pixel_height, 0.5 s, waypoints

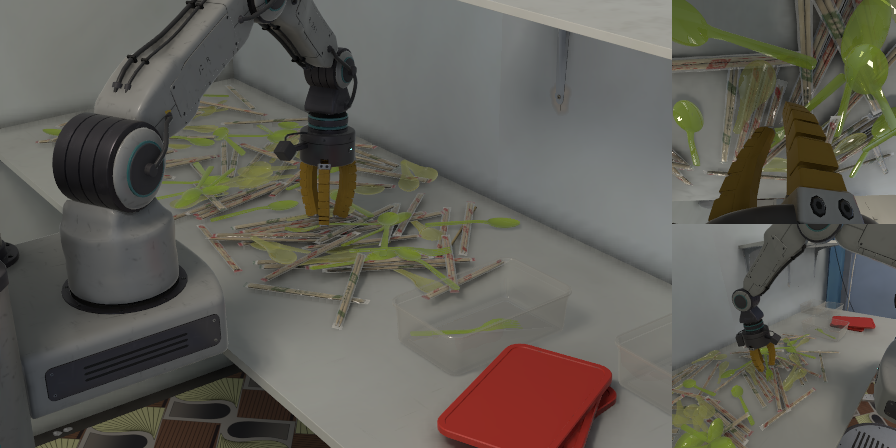R -38 740 1650, -5 99 -9, 81 -1 -58, 26. Camera 768, -1 41 91, 100 3 0

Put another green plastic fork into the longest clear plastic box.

R325227010500500500499
